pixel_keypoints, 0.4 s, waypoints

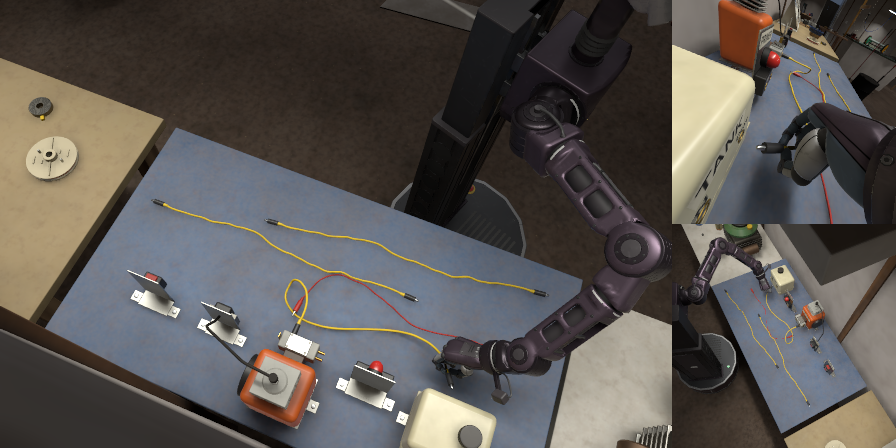R 228 311 1118, -20 63 75, -83 -52 22, 0, tips 8 32 90, 17 43 92, 6 38 53, -8 36 47, -19 35 43. Base. Camera 1197, 2 -42 -91

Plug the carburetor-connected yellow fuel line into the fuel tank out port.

R630675498612719499604711499t506504499i500496497m500500502r499500500l501500501 B500500500
